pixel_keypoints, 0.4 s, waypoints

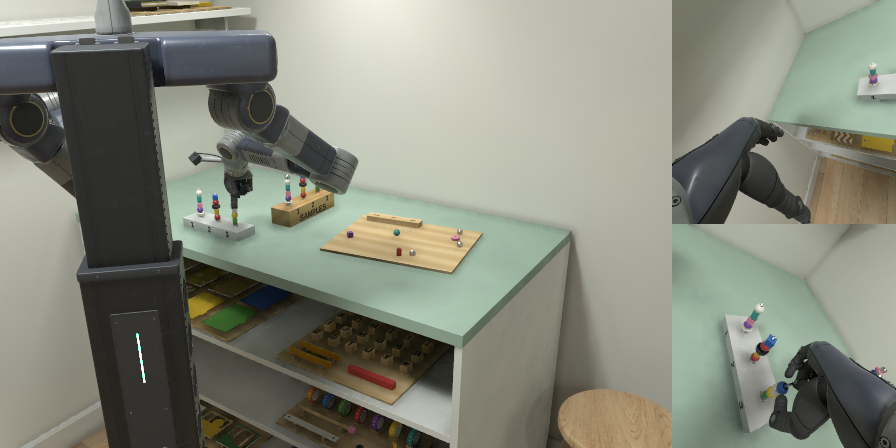R -281 -50 1807, 2 92 39, -15 -38 91, 14, tips 17 26 106, 17 68 108, 7 44 74, -10 41 65, -22 40 58. L -630 -125 1661, 2 93 36, 17 35 -92, 96, tips 15 12 123, 21 -106 124, 4 -106 125, -13 -107 122, -28 -104 102. Base. Camera 683, -2 -93 -36

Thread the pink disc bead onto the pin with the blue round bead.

R398388492401455490400448494t500497500i500503500m500500499r500499501l500500500 L245356499249435500257416500 B500500500
